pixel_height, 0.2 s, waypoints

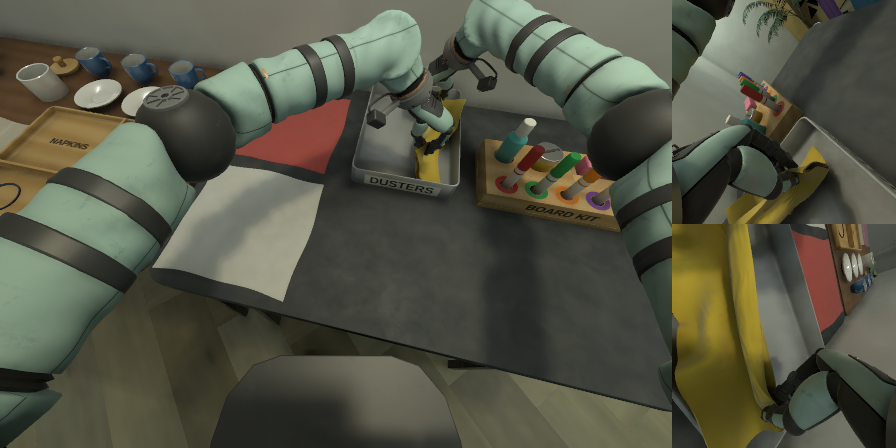R 223 411 555, 38 86 33, -92 32 22, 1, tips 14 21 104, 17 33 102, 4 36 104. L 170 391 380, 3 99 13, -97 0 23, 0, tips 13 -34 103, 19 -45 105, 4 -45 104. Base. Head 0 49. Camera 468, 0 88 48, 100 0 0

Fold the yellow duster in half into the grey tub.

R420101041503499506499t500514496i498494497m501497498 L409152058501500500500t501487495i498511495m500502499 B500500500 E505502
